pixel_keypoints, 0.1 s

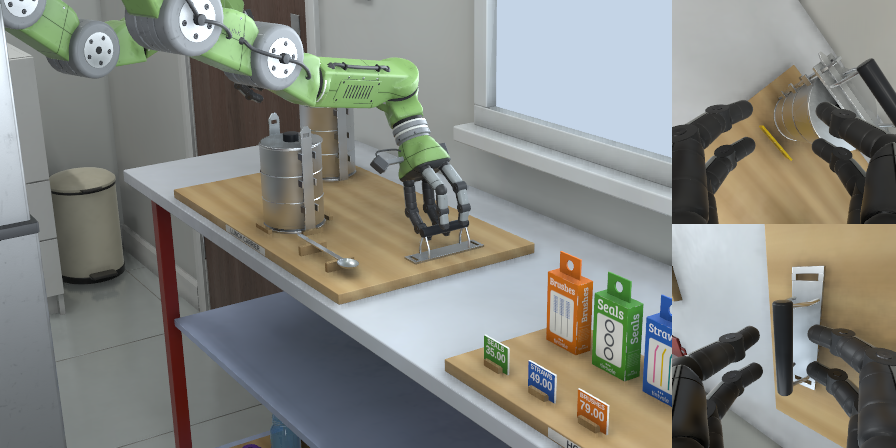R 177 1 1833, 31 93 -19, -39 31 87, 40, tips 19 -28 146, 18 28 146, -18 28 146, -18 -28 146. L -124 -277 2234, 41 62 66, 91 -27 -32, 53, tips 19 34 147, 18 -34 147, -18 -34 147, -18 35 147. Base. Camera 678, -4 -94 -33

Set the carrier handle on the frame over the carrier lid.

R582399500614492502599506498t500503500i500497500m500497500r500504500 L410227500453285500422299500t500500500i500500500m500500500r500500500 B500500500
